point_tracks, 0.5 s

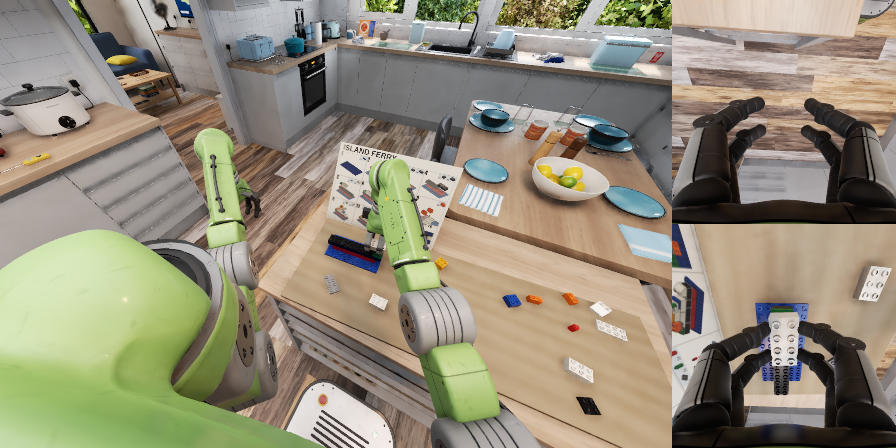R 126 61 706, 1 68 74, -36 69 -63, 25, tips 19 -20 146, 18 21 146, -18 20 146, -18 -20 146. L -294 -17 728, 0 66 75, -42 68 -60, 43, tips 18 30 146, 18 -29 146, -18 -30 146, -18 30 147. Base. Camera 680, 0 -66 -75
0: (380.3, 215.7, 0.617)
1: (376.8, 237.2, 0.720)
2: (373.2, 247.7, 0.692)
3: (0.019, -0.020, 0.146)
4: (0.018, 0.021, 0.146)
5: (-0.018, 0.020, 0.146)
6: (-0.018, -0.020, 0.146)
10: (231.7, 189.2, 0.638)
11: (237.8, 224.5, 0.709)
12: (250.8, 211.6, 0.747)
13: (0.018, 0.030, 0.146)
14: (0.018, -0.029, 0.146)
15: (-0.018, -0.030, 0.146)
16: (-0.018, 0.030, 0.147)
base: (0.000, 0.000, 0.000)

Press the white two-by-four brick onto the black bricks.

0: (366.8, 217.5, 0.646)
1: (364.3, 239.1, 0.745)
2: (361.3, 245.9, 0.727)
3: (0.019, 0.006, 0.133)
4: (0.018, -0.015, 0.126)
5: (-0.018, -0.017, 0.126)
6: (-0.018, 0.016, 0.125)
10: (231.7, 189.2, 0.638)
11: (237.8, 224.6, 0.709)
12: (250.8, 211.6, 0.747)
14: (0.018, -0.030, 0.146)
15: (-0.018, -0.029, 0.146)
16: (-0.018, 0.030, 0.146)
